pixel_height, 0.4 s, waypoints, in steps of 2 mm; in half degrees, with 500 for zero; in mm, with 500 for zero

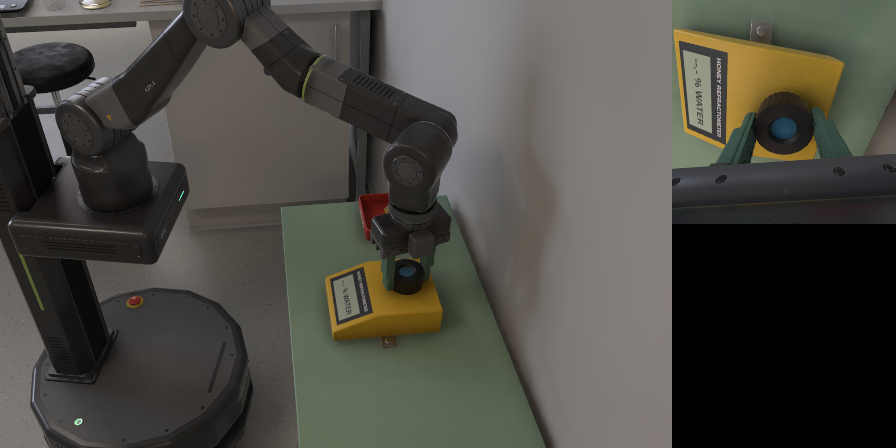R 108 739 770, 0 100 0, 93 0 36, 52. Camera 1648, 0 63 77, 100 0 0

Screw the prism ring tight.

R405275454500581500489
